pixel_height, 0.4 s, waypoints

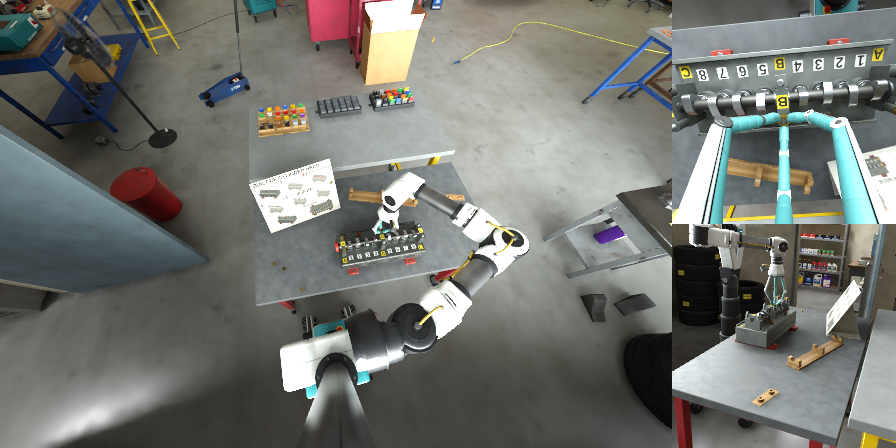R 209 952 459, 0 100 0, -91 0 41, 12, tips 0 -13 199, 10 6 199, -10 6 199. Base. Camera 1136, 0 89 46, 100 0 0

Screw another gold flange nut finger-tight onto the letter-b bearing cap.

R380229184500477499503t500499500i501501500m499501500 B500500500
